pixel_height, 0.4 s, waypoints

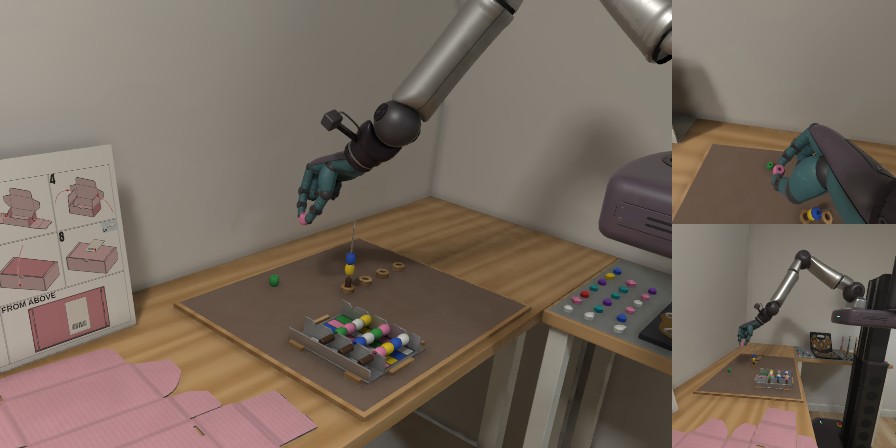R -16 415 1145, -32 93 -19, -51 0 86, 5, tips 15 31 124, 16 58 125, 7 45 63, -10 43 56, -22 41 51. Base. Camera 593, 3 35 94, 100 -9 0

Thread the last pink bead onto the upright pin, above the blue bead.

R352200195500472500495t502514496i503486495m500499501r500499500l501499501 B500500500
